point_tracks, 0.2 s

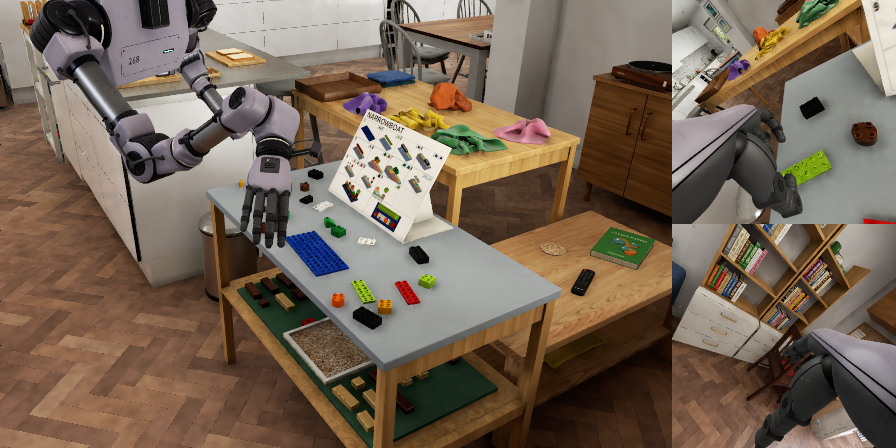R -109 16 1113, -9 98 19, 8 20 -98, 96, tips 15 -12 123, 26 105 124, 5 106 125, -16 106 122, -40 102 103. L -197 -205 2133, -1 89 46, -55 38 -74, 29, tips 16 -16 108, 24 -76 110, 5 -44 75, -11 -40 66, -27 -37 59. Base. Camera 869, 1 -89 -46
0: (279.6, 165.6, 1.090)
1: (275.0, 225.2, 1.170)
2: (274.0, 239.2, 1.057)
3: (0.015, -0.012, 0.123)
4: (0.026, 0.105, 0.124)
5: (0.005, 0.106, 0.125)
6: (-0.016, 0.106, 0.122)
7: (-0.040, 0.102, 0.103)
10: (276.7, 130.4, 2.078)
11: (273.5, 165.9, 2.115)
12: (282.2, 161.6, 2.151)
13: (0.016, -0.016, 0.108)
14: (0.024, -0.076, 0.110)
15: (0.005, -0.044, 0.075)
16: (-0.011, -0.040, 0.066)
17: (-0.027, -0.037, 0.059)
base: (0.000, 0.000, 0.000)

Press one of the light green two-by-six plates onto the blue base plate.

0: (279.9, 165.4, 1.090)
1: (275.1, 225.1, 1.170)
2: (274.2, 239.0, 1.057)
10: (275.3, 136.3, 2.096)
11: (272.5, 171.5, 2.133)
12: (280.6, 166.8, 2.171)
14: (0.024, -0.077, 0.110)
15: (0.005, -0.043, 0.074)
